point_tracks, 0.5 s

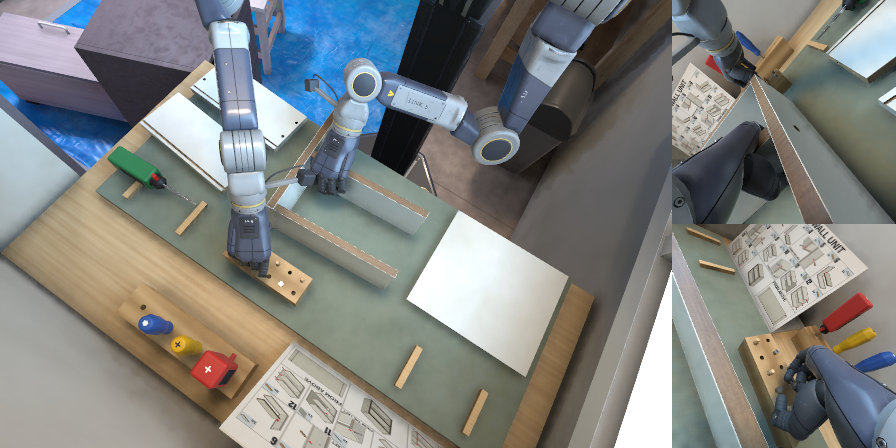R -145 61 775, -7 35 94, 3 94 -35, 10, tips 17 29 107, 18 65 107, 6 43 74, -10 41 66, -21 39 59. L -13 -97 860, 7 42 90, 56 -77 31, 10, tips 8 -34 123, 21 -59 125, 4 -58 125, -13 -57 122, -27 -56 109. Base. Camera 840, 7 -35 -93
0: (255.8, 234.0, 0.663)
1: (263.4, 245.9, 0.780)
2: (263.0, 260.3, 0.770)
3: (0.017, 0.029, 0.107)
4: (0.018, 0.065, 0.107)
5: (0.006, 0.043, 0.074)
6: (-0.010, 0.041, 0.066)
7: (-0.021, 0.039, 0.059)
10: (323.8, 147.7, 0.752)
11: (332.9, 174.9, 0.865)
12: (325.4, 184.6, 0.856)
13: (0.008, -0.034, 0.123)
14: (0.021, -0.059, 0.125)
15: (0.004, -0.058, 0.125)
16: (-0.013, -0.057, 0.122)
17: (-0.027, -0.056, 0.109)
base: (0.000, 0.000, 0.000)

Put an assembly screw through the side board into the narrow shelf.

0: (256.8, 238.5, 0.685)
1: (264.2, 249.5, 0.802)
2: (263.7, 263.6, 0.792)
3: (0.017, 0.029, 0.106)
10: (323.5, 147.8, 0.754)
11: (331.7, 176.5, 0.866)
12: (326.6, 183.0, 0.860)
13: (0.017, -0.082, 0.093)
14: (0.019, -0.032, 0.112)
15: (0.005, -0.045, 0.118)
16: (-0.012, -0.051, 0.120)
17: (-0.026, -0.054, 0.109)
